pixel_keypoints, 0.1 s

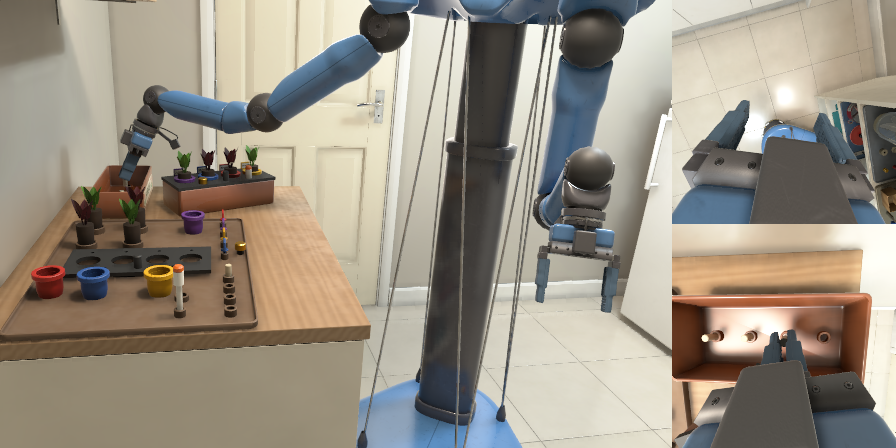R -575 -136 1582, -44 89 14, -37 -32 87, 11. L 397 128 969, -14 99 -4, -97 -13 22, 94. Base. Camera 495, 5 -94 -33

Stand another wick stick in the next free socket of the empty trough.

R307368501290429503290425499 L743506500 B500500500
